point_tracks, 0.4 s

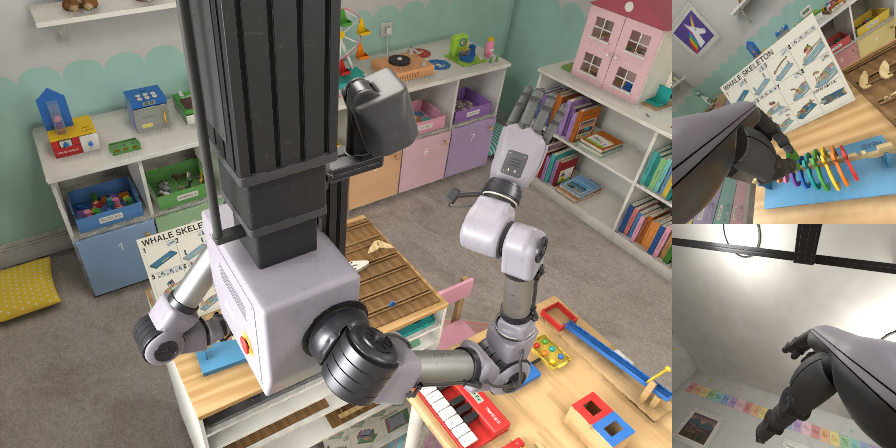R 338 -181 980, 51 -57 64, 1 -75 -66, 96, tips 15 -12 123, 26 105 124, 5 106 125, -16 106 122, -40 102 103. L -224 223 1579, -4 74 67, 66 52 -54, 0, tips 16 -35 125, 21 -56 126, 5 -45 63, -12 -43 56, -28 -40 51. Base. Camera 1388, 2 -77 -64
0: (503.7, 154.3, 0.903)
1: (517.4, 148.8, 1.019)
2: (533.2, 92.0, 0.941)
3: (0.015, -0.012, 0.123)
4: (0.026, 0.105, 0.124)
5: (0.005, 0.106, 0.125)
6: (-0.016, 0.106, 0.122)
7: (-0.040, 0.102, 0.103)
10: (254.9, 272.1, 1.499)
11: (259.1, 302.9, 1.574)
12: (255.0, 298.7, 1.585)
13: (0.016, -0.035, 0.125)
14: (0.021, -0.056, 0.126)
15: (0.005, -0.045, 0.063)
16: (-0.012, -0.043, 0.056)
17: (-0.028, -0.040, 0.051)
base: (0.000, 0.000, 0.000)

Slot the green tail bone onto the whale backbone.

0: (503.6, 154.2, 0.903)
1: (517.4, 148.7, 1.019)
2: (533.2, 92.0, 0.941)
10: (254.6, 271.8, 1.500)
11: (258.9, 302.6, 1.574)
12: (254.8, 298.4, 1.585)
13: (0.018, -0.048, 0.121)
14: (0.020, -0.043, 0.121)
base: (-0.096, 0.017, 0.003)
